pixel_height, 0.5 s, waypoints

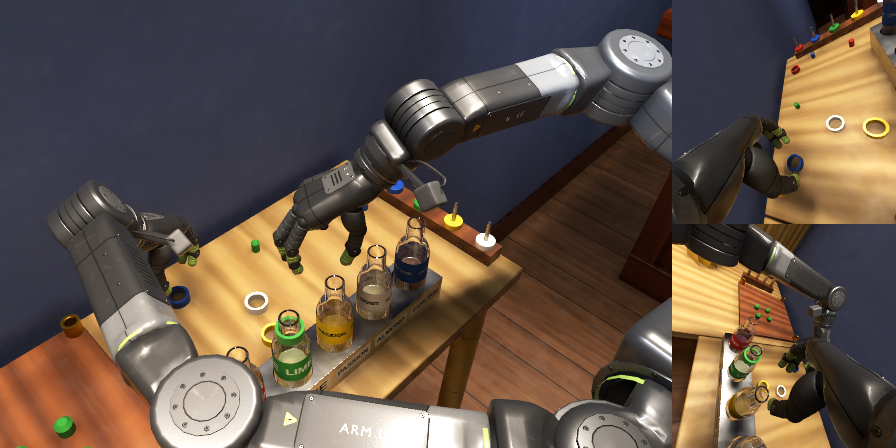R -17 565 533, -9 100 -2, -98 -9 -19, 49, tips 15 15 125, 24 79 126, 6 79 125, -10 41 63, -21 39 57. L -237 674 607, 1 100 -1, -30 -1 -95, 48, tips 15 -15 124, 24 -79 126, 7 -79 125, -10 -40 66, -21 -39 60. Base. Camera 775, 0 69 73, 100 0 0

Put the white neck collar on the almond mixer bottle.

R369206199500525498499t500499500i500500500m500499500r500499502l500500501 L247281060501509501501t500501500i500500500m500499500r500500500l500500500 B500500500
